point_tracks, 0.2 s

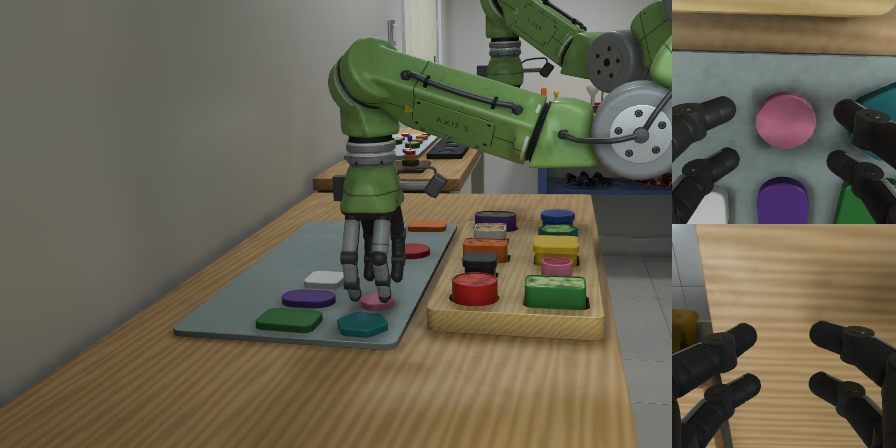R 330 -175 1474, 5 97 24, -27 25 -93, 31, tips 18 -24 147, 18 24 146, -18 24 146, -18 -24 146. L 51 71 950, 5 97 24, -28 25 -93, 59, tips 19 37 146, 18 -37 147, -18 -37 147, -18 37 146. Base. Camera 342, -5 -97 -24
0: (503.9, 71.1, 1.445)
1: (504.3, 131.8, 1.498)
2: (502.7, 135.4, 1.450)
3: (0.018, -0.024, 0.147)
4: (0.018, 0.024, 0.146)
5: (-0.018, 0.024, 0.146)
6: (-0.018, -0.024, 0.146)
10: (371.5, 186.1, 0.921)
11: (368.1, 289.7, 0.913)
12: (382.3, 269.8, 0.986)
13: (0.019, 0.037, 0.146)
14: (0.018, -0.037, 0.147)
15: (-0.018, -0.037, 0.147)
16: (-0.018, 0.037, 0.146)
base: (0.000, 0.000, 0.000)

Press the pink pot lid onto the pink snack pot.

0: (503.7, 71.2, 1.445)
1: (504.2, 131.8, 1.498)
2: (502.5, 135.4, 1.450)
3: (0.019, -0.023, 0.147)
10: (371.6, 185.9, 0.921)
11: (368.0, 289.5, 0.913)
12: (382.3, 269.6, 0.987)
13: (0.019, 0.038, 0.146)
15: (-0.018, -0.038, 0.147)
16: (-0.018, 0.038, 0.146)
